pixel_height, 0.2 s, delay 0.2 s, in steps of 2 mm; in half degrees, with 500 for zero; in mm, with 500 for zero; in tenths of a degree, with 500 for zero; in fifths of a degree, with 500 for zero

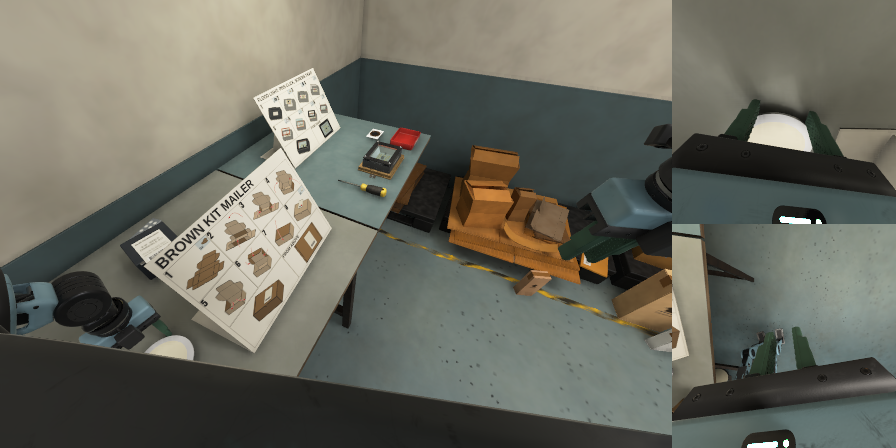R 346 282 211, 1 98 18, 99 1 -13, 24. L -424 602 187, 5 100 -5, 60 1 80, 65. Base. Head 8 47. Camera 1419, 0 73 68, 100 0 0

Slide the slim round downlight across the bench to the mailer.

R581251569 L168360408496501493499 B500500500
